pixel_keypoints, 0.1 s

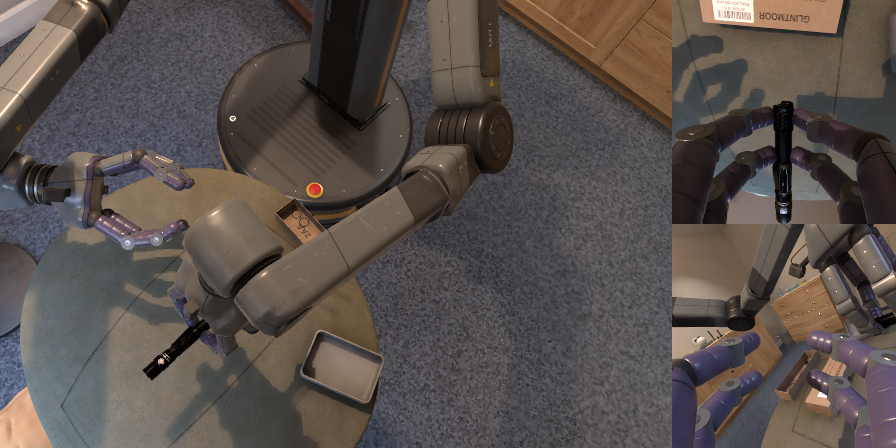R -237 -29 791, 99 15 2, -16 98 11, 45, tips 22 -32 176, 22 32 176, -22 33 176, -22 -33 176. L -181 137 779, -28 43 86, 70 71 -13, 14, tips 22 15 175, 22 -18 175, -22 -15 175, -22 15 175. Camera 894, 10 -38 -92

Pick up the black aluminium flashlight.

R260450501342445502338494499t500505499i500492498m500492498r500508498 L408586479387641470383621473t500474487i500538480m500537480r500465481
